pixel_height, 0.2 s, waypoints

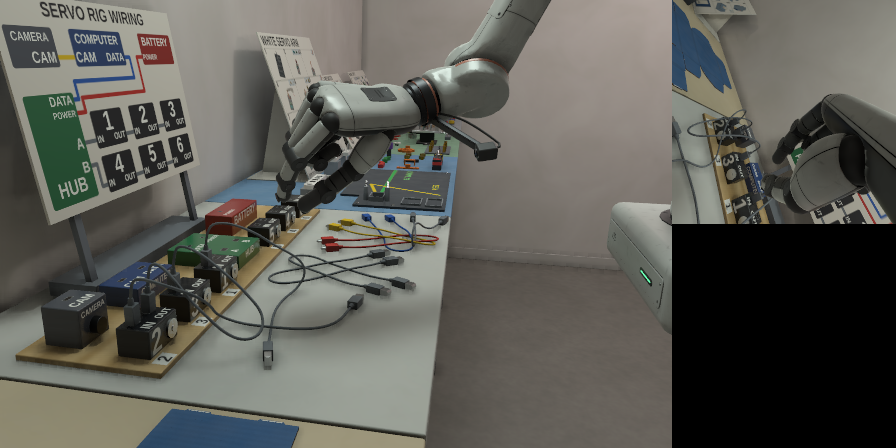R -52 175 764, -64 76 11, -67 -48 -57, 2, tips 30 46 177, 30 86 177, 8 53 98, -14 52 85, -30 52 79. Base. Camera 344, 0 28 96, 100 -1 0

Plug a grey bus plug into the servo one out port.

R277194162504516508501t500500500i501500500m500500500r500499501l501500500 B500500500
